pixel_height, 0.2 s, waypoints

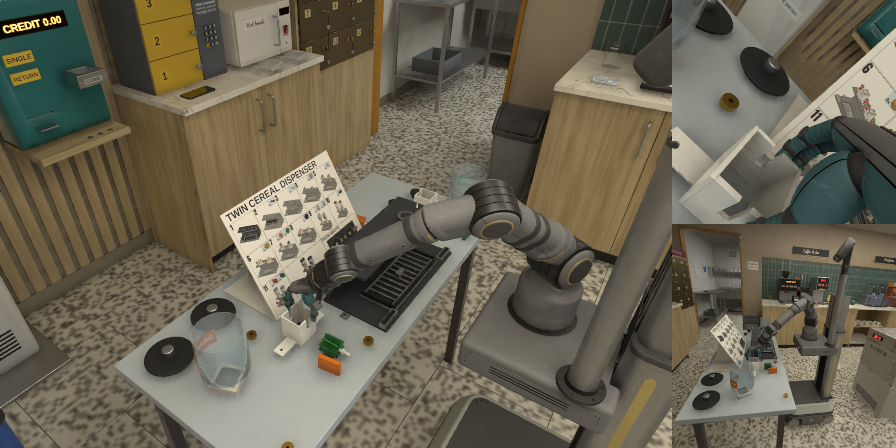R -88 811 800, 0 100 0, -81 0 59, 53, tips 13 6 105, 20 71 105, 5 71 105. Base. Camera 887, -1 57 82, 100 1 0

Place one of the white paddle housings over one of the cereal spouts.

R301303100500500500485t501520498i499491499m500490498 B501499500
